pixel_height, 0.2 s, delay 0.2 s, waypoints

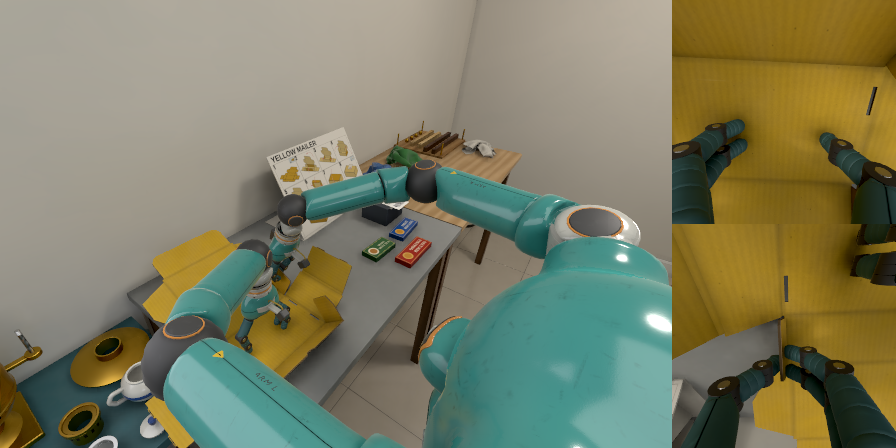R -147 606 701, -25 95 21, -63 1 -78, 0, tips 0 -9 145, 12 7 147, -12 7 146. L -158 660 538, 0 100 0, -63 0 -77, 80, tips 0 48 145, 12 -50 146, -12 -48 146. Base. Camera 679, 1 54 84, 100 -2 0

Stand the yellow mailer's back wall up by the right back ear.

R285276071502500504500t500509496i500491496m500495498 L263339004499500500498t500499500i500504500m500500501
